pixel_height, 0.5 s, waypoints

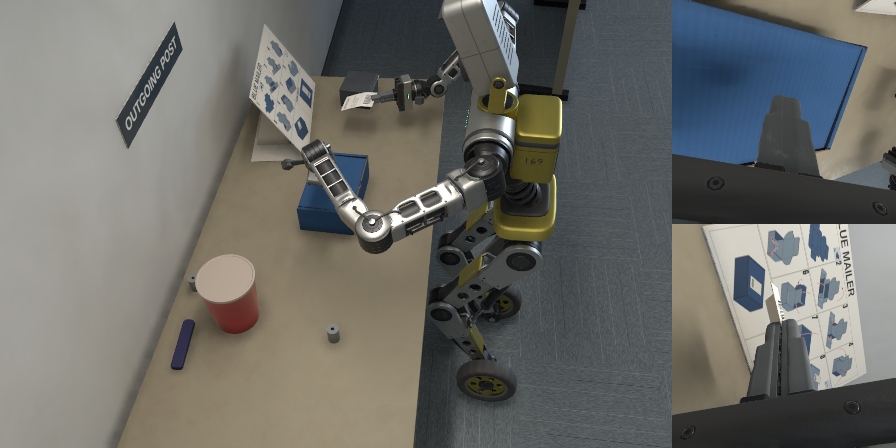R 15 1369 1810, -99 5 -16, -5 -100 2, 0. L -157 1337 1433, -3 84 54, 18 -53 83, 0. Base. Camera 1501, -6 73 68, 100 8 0

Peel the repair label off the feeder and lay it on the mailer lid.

R367120141499497496500
